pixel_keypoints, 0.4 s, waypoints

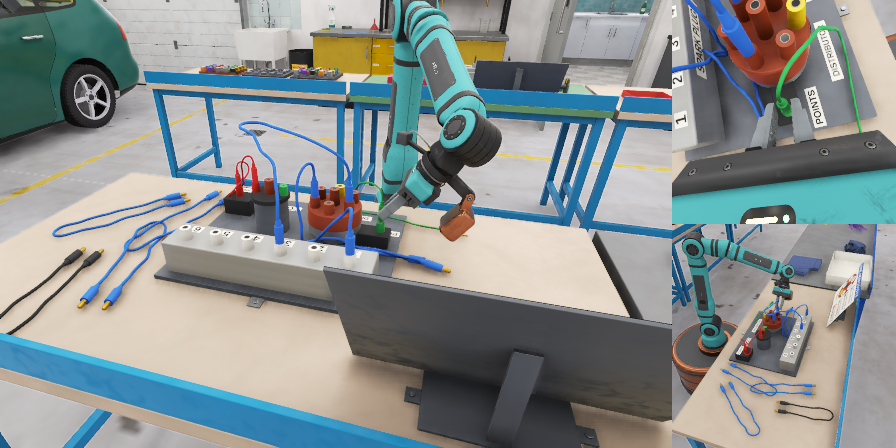R 105 -29 845, -60 56 57, 33 -48 82, 19. Base. Camera 485, 0 -87 -50

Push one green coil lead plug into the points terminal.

R590425501547482510550475491 B500500500
